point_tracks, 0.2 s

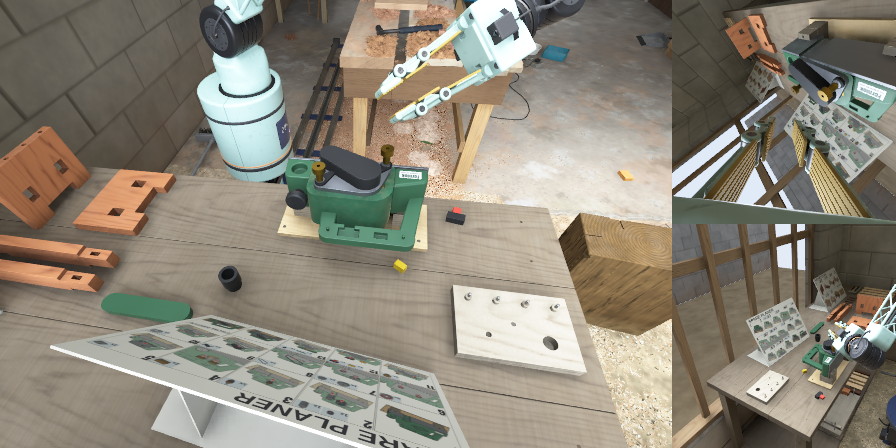R 104 -211 541, -82 57 -9, 55 82 18, 35. Camera 582, -4 -64 -77
0: (451.9, 61.9, 0.552)
1: (388.1, 84.2, 0.536)
2: (404.6, 112.8, 0.545)

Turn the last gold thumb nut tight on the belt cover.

0: (450.5, 57.1, 0.543)
1: (387.8, 86.7, 0.531)
2: (402.8, 114.6, 0.556)
